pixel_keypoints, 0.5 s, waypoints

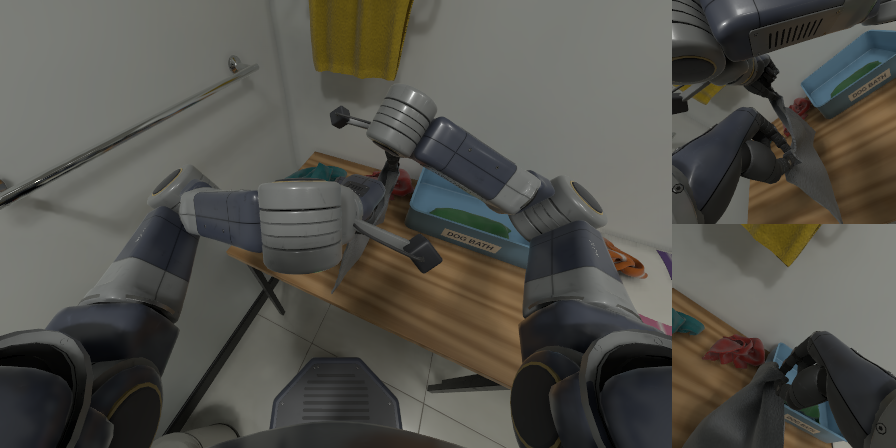R 136 -138 514, 10 43 90, 42 -83 36, 0, tips 14 38 122, 16 57 124, 7 45 62, -10 43 56, -22 42 51. L 53 -1 407, 10 43 90, -42 84 -36, 0, tips 15 -39 123, 16 -56 125, 7 -45 62, -10 -43 56, -22 -42 51. Base. Head 0 52. Camera 617, 0 -61 -79

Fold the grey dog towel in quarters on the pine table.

R582330440568405456571395456t502505499i501495498m500500500r500500500l500500500 L548431424539501445544483450t501492497i501509497m500500500r499500500l501501501 B500500500
